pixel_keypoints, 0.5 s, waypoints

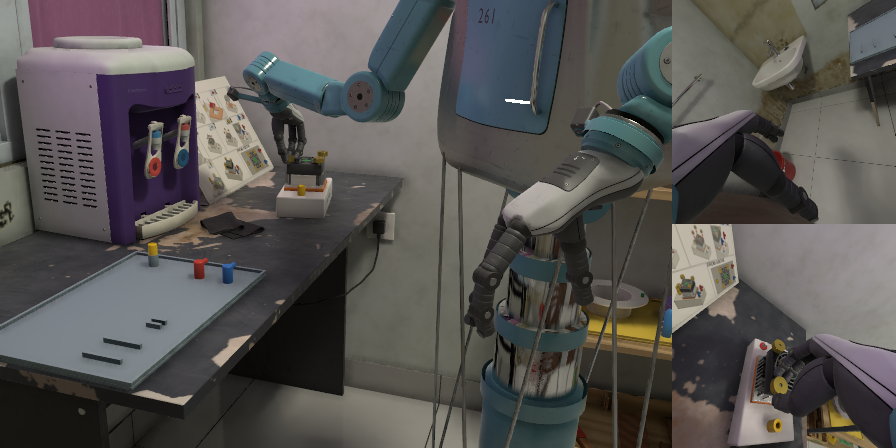R -111 -157 1533, -2 95 30, 54 -24 81, 20, tips 8 29 123, 24 63 124, 7 66 125. L 173 70 580, -2 95 31, 90 -12 42, 96, tips 15 12 123, 21 -106 124, 4 -106 125. Base. Camera 1163, 2 -95 -31

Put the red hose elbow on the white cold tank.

R451319500445400498457395502t504496500i500503500m500503500 L711418500 B500500500
